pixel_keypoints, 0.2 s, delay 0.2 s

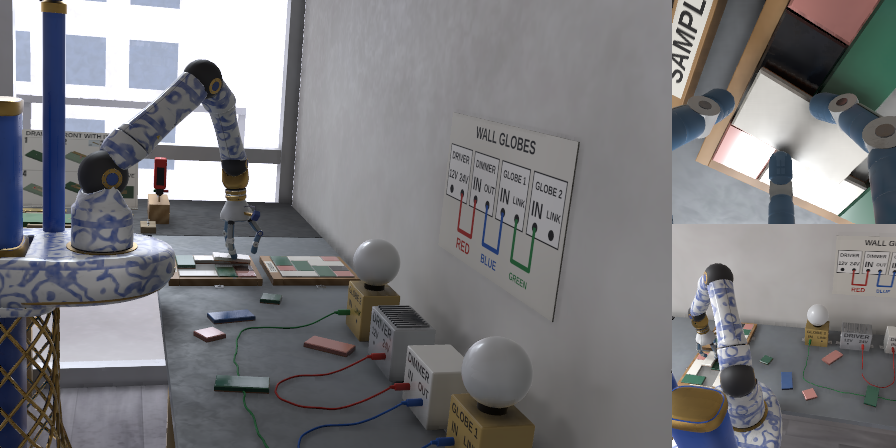R -281 75 2215, 0 97 23, -97 5 -23, 54, tips 0 -45 147, 28 12 151, -27 13 150. Base. Camera 638, 8 -97 -22

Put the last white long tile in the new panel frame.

R399477505410537505389540506t500501500i487498497m513498497 B500500500
